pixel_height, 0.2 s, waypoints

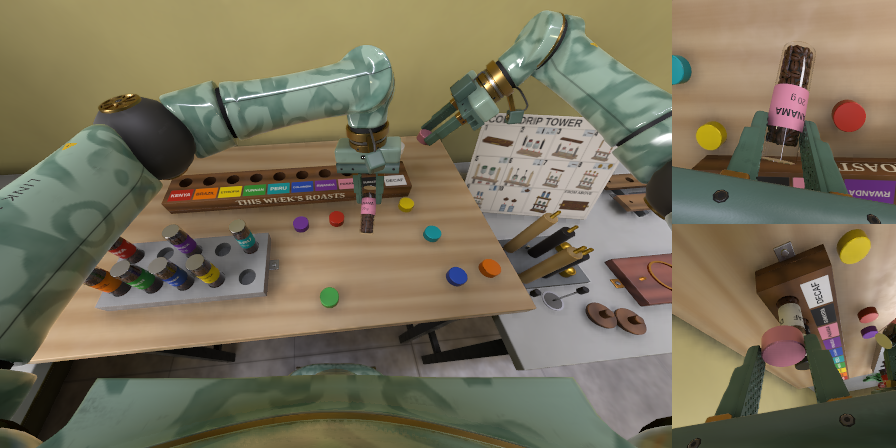R 213 307 456, -60 80 5, -7 0 -100, 36. L 70 359 311, 13 98 -17, -97 16 17, 29. Base. Head 0 56. Camera 451, 0 83 56, 100 0 0

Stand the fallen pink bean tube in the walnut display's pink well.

R429132144500500500489 L365186104516507495491 B500500500
